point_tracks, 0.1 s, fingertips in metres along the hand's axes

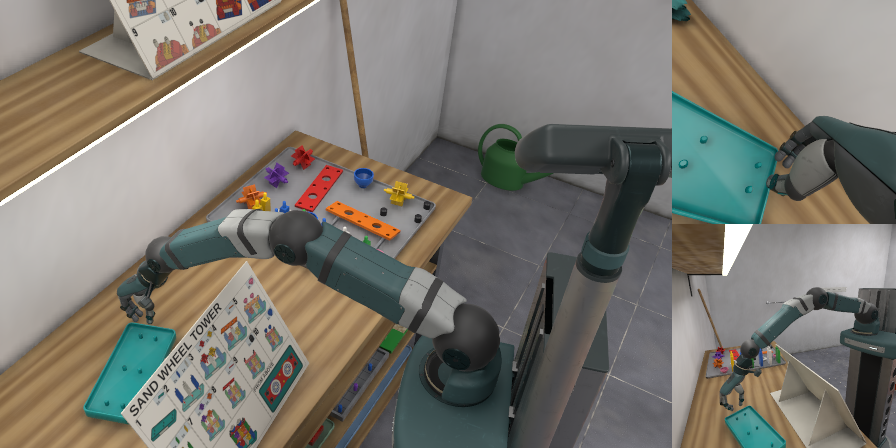R -443 213 1644, 10 79 61, -90 -19 39, 21, tips 15 29 124, 21 65 126, 4 65 125. Base. Camera 1332, 3 -75 -66
0: (127.2, 277.2, 1.571)
1: (148.8, 318.1, 1.636)
2: (134.6, 313.8, 1.652)
3 thumb: (0.015, 0.029, 0.124)
4 index: (0.021, 0.065, 0.126)
5 middle: (0.004, 0.065, 0.125)
base: (0.000, 0.000, 0.000)

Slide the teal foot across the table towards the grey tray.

0: (123.2, 286.6, 1.570)
1: (144.9, 327.0, 1.636)
2: (130.5, 322.7, 1.651)
3 thumb: (0.015, 0.028, 0.124)
4 index: (0.021, 0.064, 0.125)
